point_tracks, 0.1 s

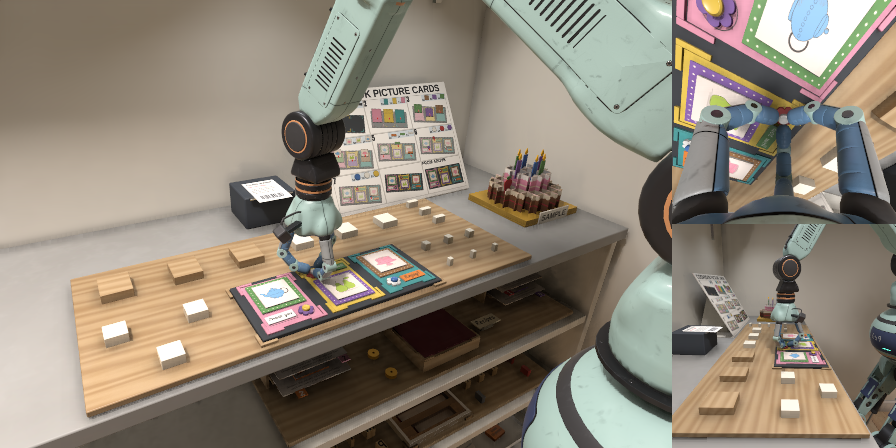R -40 86 811, -2 90 44, -50 -39 77, 13, tips 0 -15 133, 11 6 133, -13 7 133. Base. Camera 460, 2 -90 -44
0: (312.6, 209.6, 0.758)
1: (317.0, 275.7, 0.798)
2: (308.4, 267.0, 0.823)
3: (0.000, -0.015, 0.133)
4: (0.011, 0.006, 0.133)
5: (-0.013, 0.007, 0.133)
base: (0.000, 0.000, 0.000)

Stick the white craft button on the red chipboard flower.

0: (312.6, 209.5, 0.758)
1: (317.9, 276.6, 0.795)
2: (307.6, 266.1, 0.826)
3: (0.000, -0.017, 0.133)
4: (0.016, 0.008, 0.133)
5: (-0.016, 0.009, 0.133)
